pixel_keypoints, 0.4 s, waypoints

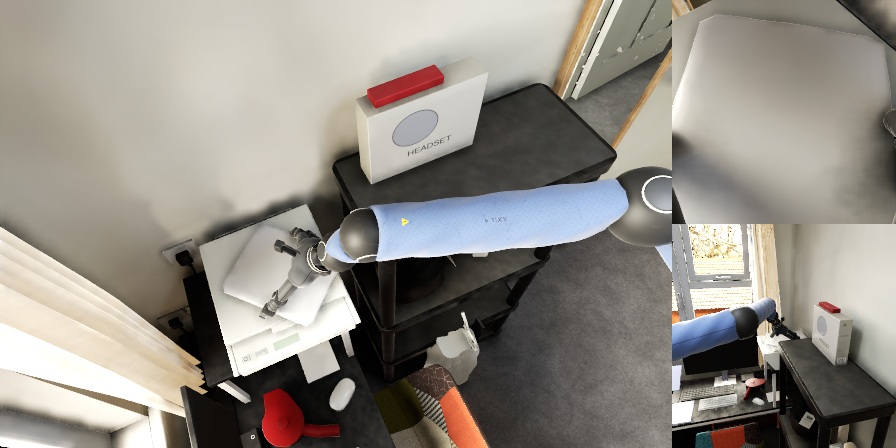R -123 110 1040, -49 23 84, 36 -83 43, 152, tips 0 -108 166, 15 96 173, -15 108 167. Camera 1080, -10 -52 -84

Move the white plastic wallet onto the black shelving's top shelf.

R495577478457641479481539480t500509505i500500500m500488506
